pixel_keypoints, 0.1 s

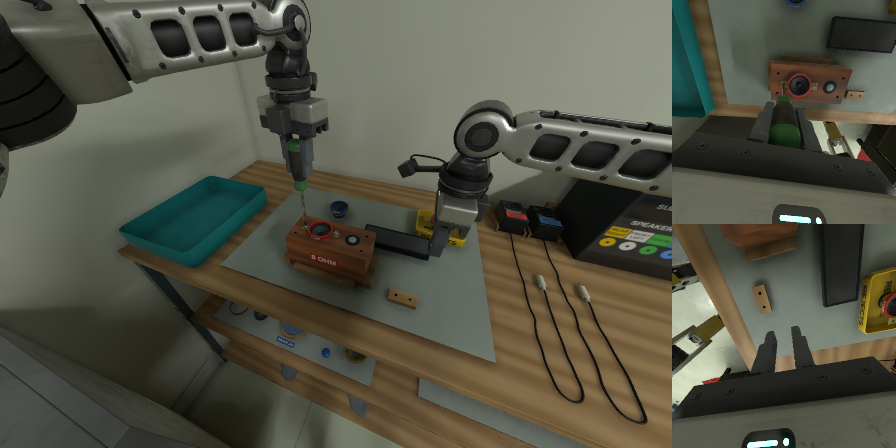R 189 39 422, 0 77 64, 36 -59 72, 22. L -71 -109 435, 1 76 65, 86 32 -39, 29. Base. Head 0 40. Camera 1294, 0 -77 -64

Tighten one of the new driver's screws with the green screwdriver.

R621447501598540500599519500 L455317510465423513461417500 B500500500
